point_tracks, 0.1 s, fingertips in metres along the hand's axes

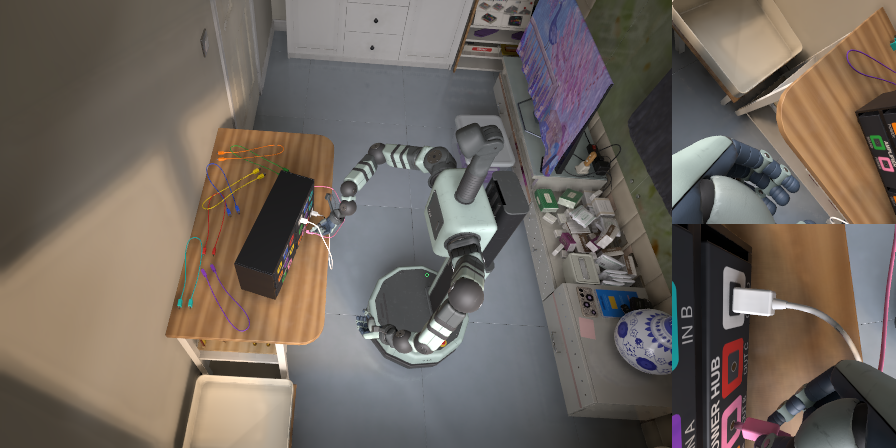R -100 32 1904, -90 44 -2, 15 35 92, 1, tips 12 29 105, 13 50 106, 6 37 54, -8 35 48. L 89 310 1527, -37 -67 64, 44 -73 -51, 24, tips 12 -21 104, 18 -58 106, 3 -57 105, -10 -58 102. Base. Camera 1658, 5 -55 -83
0: (336.9, 218.2, 1.906)
1: (310.8, 229.7, 1.894)
2: (311.8, 231.4, 1.913)
3 thumb: (0.012, 0.029, 0.105)
4 index: (0.013, 0.050, 0.106)
5 middle: (0.006, 0.037, 0.054)
6 ring: (-0.008, 0.035, 0.048)
10: (376.4, 344.3, 1.450)
11: (364.4, 310.3, 1.516)
12: (358.3, 318.5, 1.538)
13 thumb: (0.012, -0.021, 0.104)
14 index: (0.018, -0.058, 0.106)
15 middle: (0.003, -0.057, 0.105)
16 ring: (-0.010, -0.058, 0.102)
base: (0.000, 0.000, 0.000)

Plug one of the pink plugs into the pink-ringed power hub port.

0: (335.9, 217.7, 1.906)
1: (310.0, 229.4, 1.895)
2: (310.9, 231.0, 1.913)
3 thumb: (0.013, 0.038, 0.103)
4 index: (0.015, 0.041, 0.103)
5 middle: (0.005, 0.037, 0.055)
10: (376.4, 344.3, 1.450)
11: (364.3, 310.3, 1.516)
12: (358.2, 318.4, 1.538)
13 thumb: (0.013, -0.021, 0.104)
15 middle: (0.004, -0.057, 0.105)
